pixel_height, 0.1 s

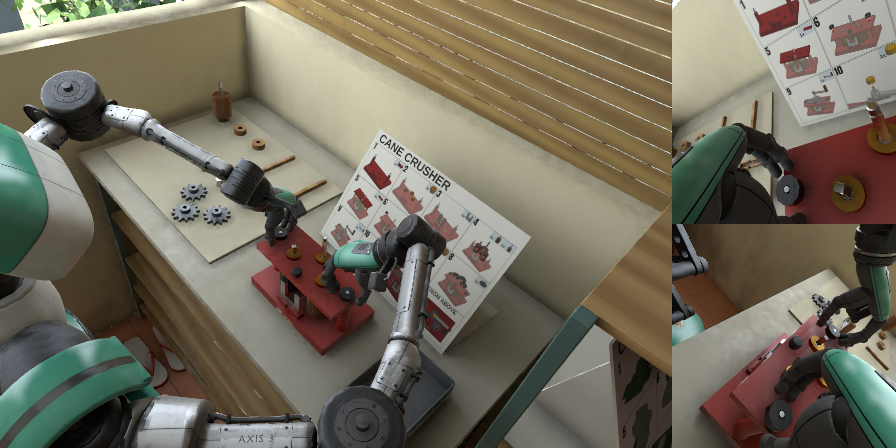R 86 712 570, 0 100 -2, -84 1 54, 41, tips 16 18 124, 24 75 125, 6 75 125, -10 41 59, -22 40 53. L -52 712 722, -2 100 -1, -47 -1 -88, 43, tips 14 -16 124, 23 -75 126, 6 -75 125, -10 -41 59, -22 -41 53. Base. Camera 846, 6 68 73, 100 -9 0

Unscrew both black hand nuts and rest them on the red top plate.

R346291135501559499502t500499500i500501500m500501500r500499504l501499503 L279231134498559499501t501499500i500499500m500499500r500501505l501502504 B500500500
